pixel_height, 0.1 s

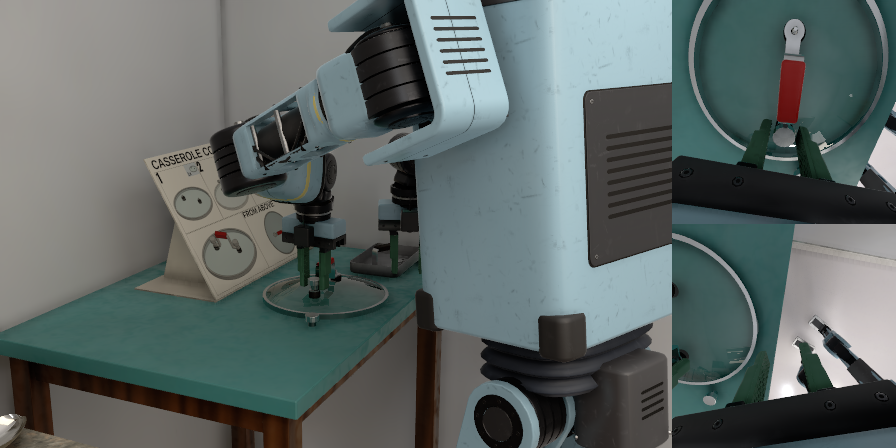R 131 445 1462, 0 100 1, 100 0 -5, 38. L -41 479 1480, 0 100 1, 86 0 -50, 31. Base. Camera 528, 0 24 97, 100 0 0

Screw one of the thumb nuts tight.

R407265083 L313280049500445499507 B500500500
